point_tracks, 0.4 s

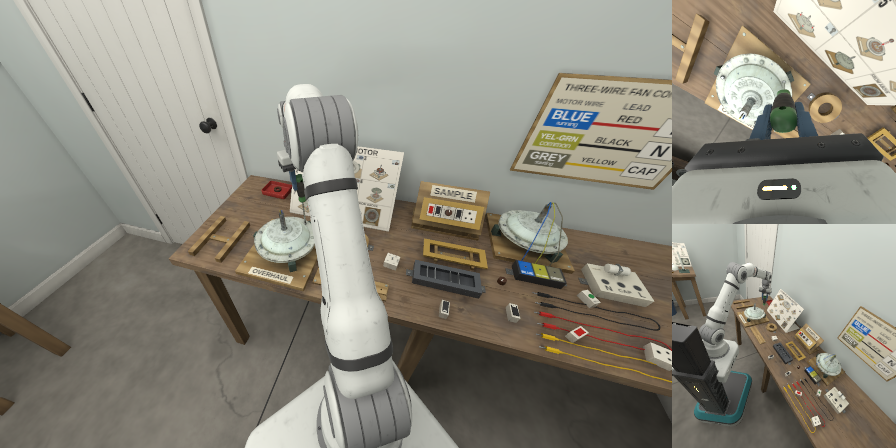R -114 -129 856, 0 73 69, 89 -31 33, 31. Base. Head -35 43. Camera 706, 0 -74 -68
0: (295.9, 149.5, 0.774)
1: (292.4, 185.5, 0.848)
2: (307.1, 181.3, 0.865)
base: (0.000, 0.000, 0.000)
head: (-0.607, 0.744)

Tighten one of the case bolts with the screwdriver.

0: (297.1, 150.6, 0.778)
1: (295.1, 182.5, 0.867)
2: (305.7, 186.2, 0.852)
